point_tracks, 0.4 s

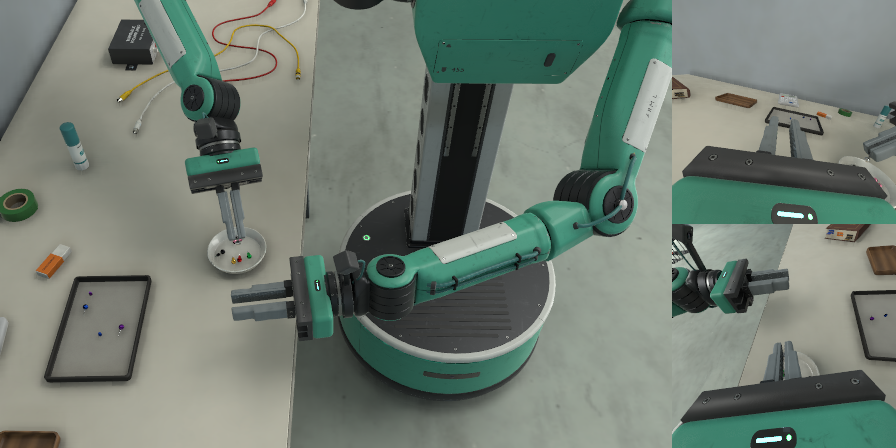R -153 12 995, 20 97 -10, -97 18 -17, 4. L -131 110 890, -99 10 -10, -14 -74 66, 18. Camera 830, 0 -67 -75
0: (220.3, 155.1, 1.006)
1: (242.6, 229.2, 0.997)
2: (227.2, 232.1, 0.993)
10: (326.5, 293.6, 0.902)
11: (239.1, 292.5, 0.902)
12: (240.3, 315.0, 0.878)

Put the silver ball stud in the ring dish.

0: (224.2, 164.2, 1.045)
1: (245.3, 235.7, 1.037)
2: (232.9, 238.2, 1.033)
10: (326.1, 293.7, 0.902)
11: (238.8, 292.8, 0.902)
12: (240.1, 315.3, 0.878)
